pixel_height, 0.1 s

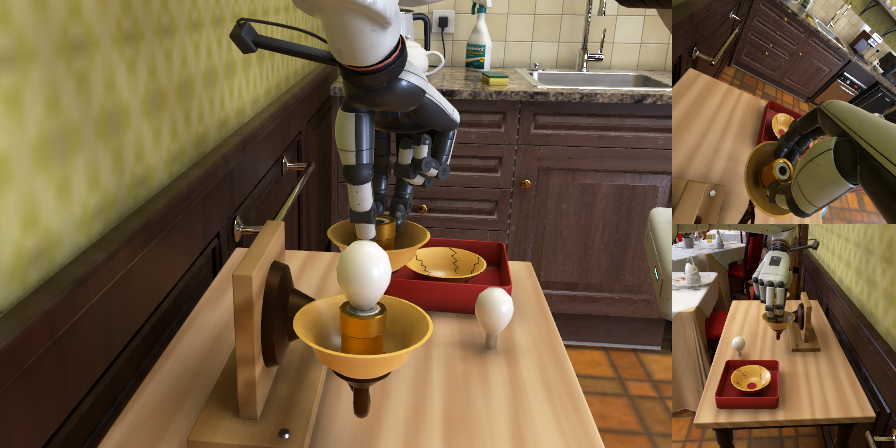R 48 250 735, 0 100 1, 42 -1 91, 36, tips 21 37 177, 34 94 178, 9 95 178, -14 61 80, -31 59 72. Camera 413, 0 33 94, 100 -1 0

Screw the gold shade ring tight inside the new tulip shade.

R376218164500473500505t500497499i500504500m500503500r500499502l500499502
